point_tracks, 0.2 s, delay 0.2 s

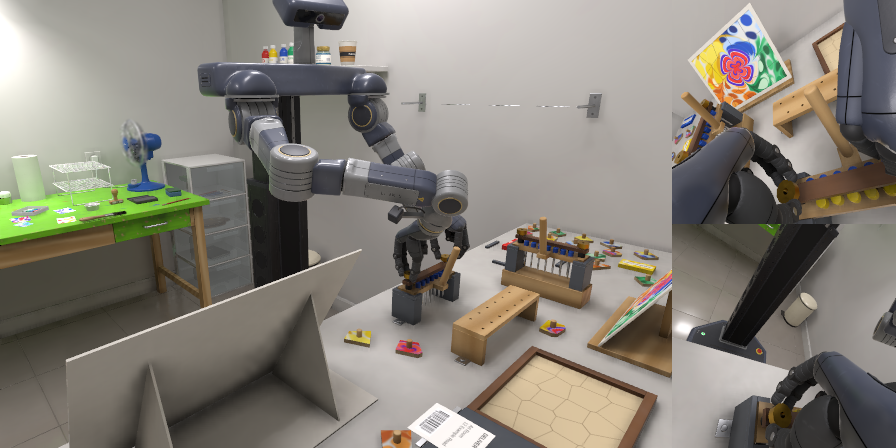R 163 109 985, 1 95 30, -36 -28 89, 19, tips 15 27 124, 24 60 125, 6 62 125, -10 40 65, -21 39 58. L 273 79 1079, 1 96 29, -87 -14 47, 17, tips 15 -28 124, 24 -58 126, 6 -63 125, -10 -40 63, -21 -39 57. Base. Camera 509, -1 -96 -29
0: (409.5, 220.7, 0.949)
1: (411.7, 274.8, 0.967)
2: (402.8, 268.3, 1.002)
3: (0.015, 0.027, 0.124)
4: (0.024, 0.060, 0.125)
5: (0.006, 0.062, 0.125)
6: (-0.010, 0.040, 0.065)
7: (-0.021, 0.039, 0.058)
10: (448.7, 207.9, 1.043)
11: (437.9, 253.5, 1.087)
12: (452.8, 256.1, 1.070)
13: (0.015, -0.028, 0.124)
14: (0.024, -0.058, 0.126)
15: (0.006, -0.063, 0.125)
16: (-0.010, -0.040, 0.063)
17: (-0.021, -0.039, 0.057)
base: (0.000, 0.000, 0.000)

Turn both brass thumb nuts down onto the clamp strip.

0: (409.6, 220.6, 0.950)
1: (407.2, 273.5, 0.975)
2: (407.6, 269.6, 0.995)
3: (0.016, 0.037, 0.122)
4: (0.022, 0.055, 0.124)
5: (0.006, 0.058, 0.123)
6: (-0.010, 0.040, 0.061)
7: (-0.020, 0.040, 0.054)
10: (448.7, 208.1, 1.044)
11: (442.2, 253.5, 1.089)
12: (448.2, 256.4, 1.070)
13: (0.015, -0.040, 0.121)
14: (0.023, -0.051, 0.124)
15: (0.006, -0.056, 0.123)
16: (-0.010, -0.040, 0.059)
17: (-0.021, -0.040, 0.053)
